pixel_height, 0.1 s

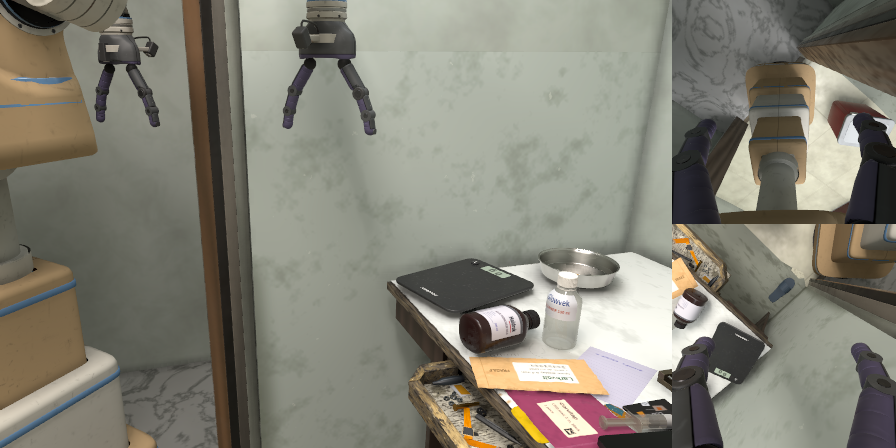R -14 99 831, 0 100 0, -87 0 49, 126, tips 0 -74 146, 0 74 147. L -399 110 1015, 0 100 0, 87 0 -48, 126, tips 0 75 146, 0 -74 147. Camera 430, 0 30 95, 100 0 0

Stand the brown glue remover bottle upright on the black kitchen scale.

R326122332t500501500i500499500 L125116320
